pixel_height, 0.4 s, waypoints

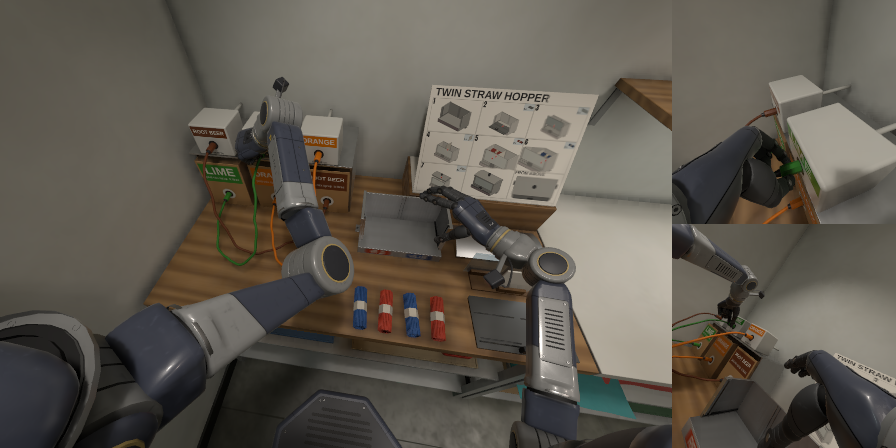R 233 470 405, -50 67 55, -34 -74 58, 96, tips 15 -12 123, 21 106 124, 4 106 125, -13 107 122, -28 104 102. L -203 426 600, 7 88 47, 99 0 -14, 3, tips 15 -36 123, 19 -62 126, 7 -45 62, -10 -43 56, -22 -42 51. Base. Camera 675, 0 77 63, 100 0 0

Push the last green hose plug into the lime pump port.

R432217204t500500500r500500500 L263152251500501500507t500506500i496495499m500501501r500500500l501501501 B500500500
